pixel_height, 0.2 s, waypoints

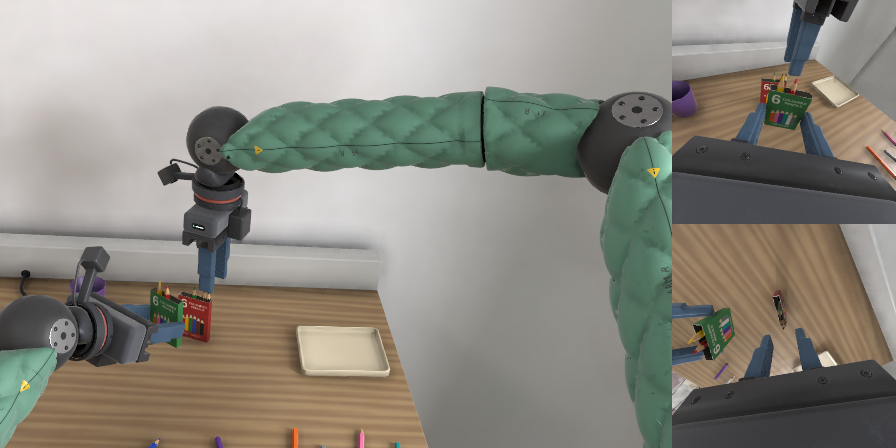R -103 583 931, 0 100 0, 29 -1 96, 32. L -161 605 842, 49 39 78, 85 0 -53, 48. Camera 697, 6 46 89, 99 -13 0

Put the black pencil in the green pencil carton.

R213278110500500501500 L159320092500500500497
